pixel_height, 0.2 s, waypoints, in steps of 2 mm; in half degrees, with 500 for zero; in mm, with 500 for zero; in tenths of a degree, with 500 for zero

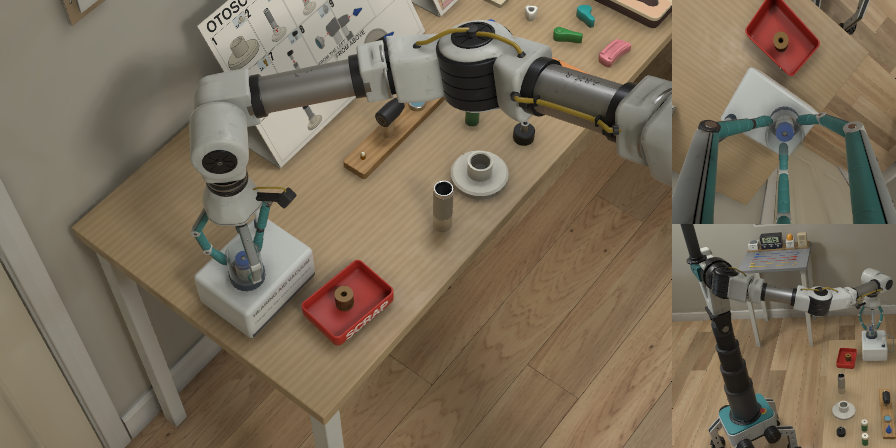R -224 1442 948, 0 100 0, -58 0 -81, 46, tips 0 -28 198, 26 16 199, -27 15 199. Base. Camera 2350, -5 82 57, 100 6 0

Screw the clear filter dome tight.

R244259454500564500486t500524493i467481486m535483486 B500501500
